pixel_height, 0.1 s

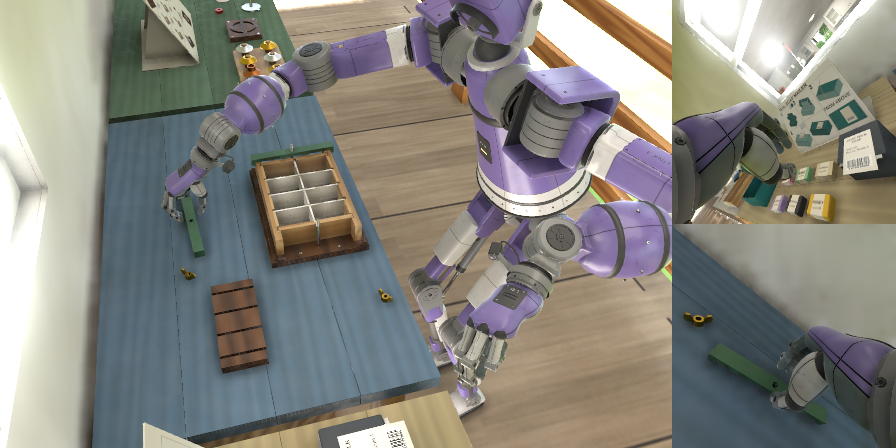R -353 919 1012, 0 100 0, -94 0 -33, 34, tips 15 22 124, 24 71 126, 7 72 125, -10 40 66. L 196 721 451, -22 82 -52, 66 52 55, 22, tips 15 -28 124, 23 -65 125, 7 -66 125, -10 -40 66. Base. Camera 946, 0 69 73, 100 0 0

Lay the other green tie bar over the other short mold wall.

R190217010500500500492t500504500i500494500m500496500r500500500 L474372225500500500501t500500500i500500500r500501499 B500500500
